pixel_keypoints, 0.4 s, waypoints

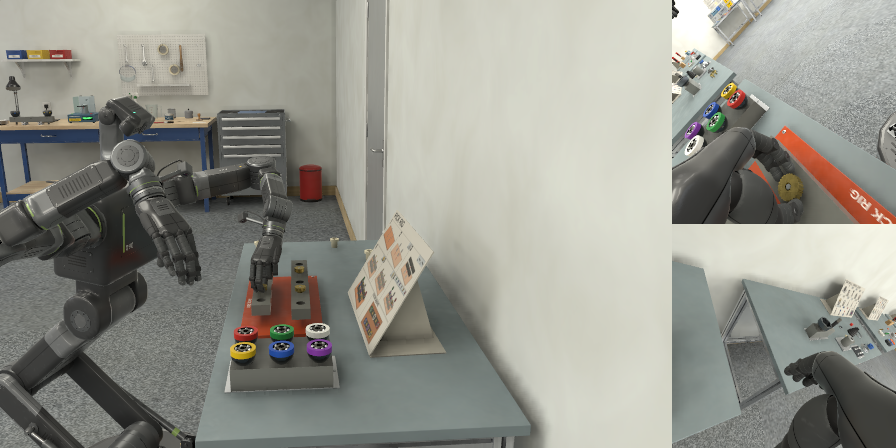R -302 85 1166, 0 96 27, 72 18 -67, 96, tips 15 -12 123, 21 106 124, 4 106 125, -13 107 122, -28 104 102. L -207 172 1717, 0 96 27, 24 -26 93, 28, tips 16 -25 124, 25 -67 125, 6 -67 125, -10 -43 56, -22 -42 51. Base. Camera 706, -1 -97 -26

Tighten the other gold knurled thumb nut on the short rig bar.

R337474500326555500359576500 L423529500423585502427595498t500503500i500498500m500497500r500502503l500501502 B500500500
